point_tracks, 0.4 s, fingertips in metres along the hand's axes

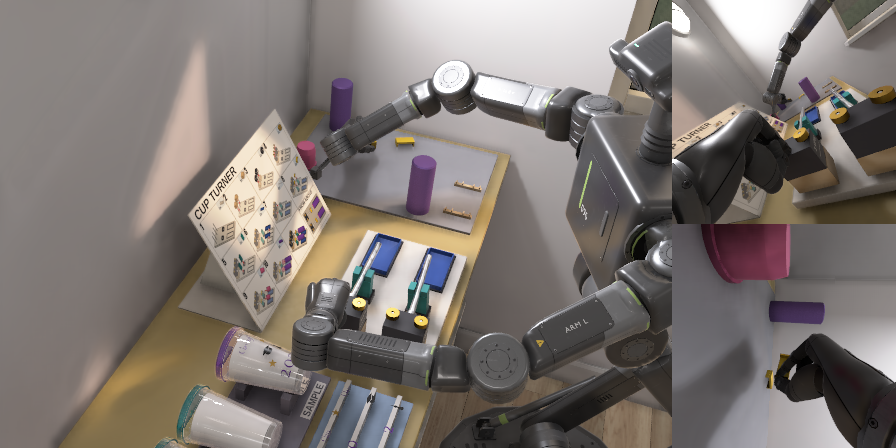R 87 -202 2102, 66 23 72, -37 -73 57, 0, tips 15 39 124, 16 54 125, 7 44 63, -10 43 56, -22 42 51. L 8 164 1562, 8 32 95, -16 94 -30, 0, tips 21 -44 80, 17 -51 125, 6 -43 75, -10 -40 67, -22 -39 60. Base. Camera 2029, 6 -77 -63
0: (338.0, 130.5, 2.016)
1: (370.0, 147.5, 2.096)
2: (367.0, 142.3, 2.108)
3 thumb: (0.015, 0.039, 0.124)
4 index: (0.016, 0.054, 0.125)
5 middle: (0.007, 0.044, 0.063)
6 ring: (-0.010, 0.043, 0.056)
7 little: (-0.022, 0.042, 0.051)
10: (334.2, 293.7, 1.448)
11: (338.5, 313.4, 1.559)
12: (340.2, 303.3, 1.565)
13 thumb: (0.021, -0.044, 0.080)
14 index: (0.017, -0.051, 0.125)
15 middle: (0.006, -0.043, 0.075)
16 ring: (-0.010, -0.040, 0.067)
17 little: (-0.022, -0.039, 0.060)
base: (0.000, 0.000, 0.000)

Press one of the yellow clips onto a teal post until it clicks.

0: (337.0, 139.5, 2.034)
1: (368.8, 156.1, 2.114)
2: (365.7, 150.8, 2.125)
3 thumb: (0.017, 0.046, 0.122)
4 index: (0.017, 0.046, 0.123)
6 ring: (-0.011, 0.043, 0.056)
7 little: (-0.021, 0.041, 0.052)
10: (334.5, 298.2, 1.459)
11: (339.0, 318.5, 1.569)
12: (340.6, 308.4, 1.575)
14 index: (0.016, -0.051, 0.124)
17 little: (-0.023, -0.039, 0.061)
